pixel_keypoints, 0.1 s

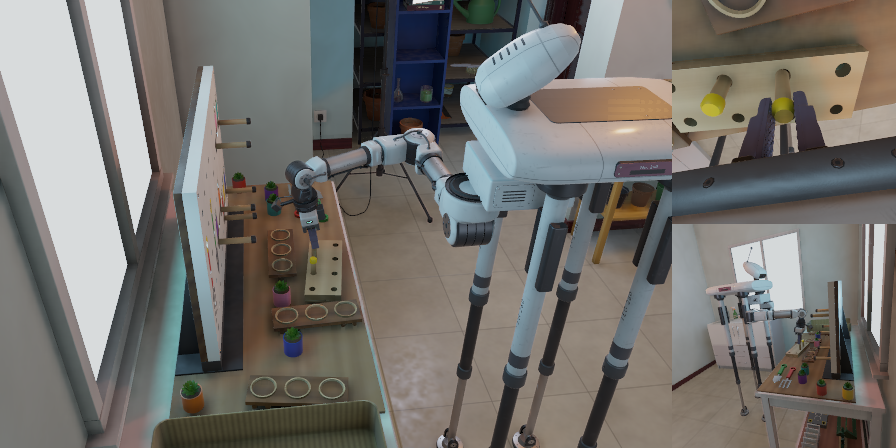R -62 51 1768, 15 81 56, -12 -55 83, 20. Base. Camera 1116, 0 -83 -55

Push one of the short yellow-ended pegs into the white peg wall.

R472464485475521490475515481 B500500500
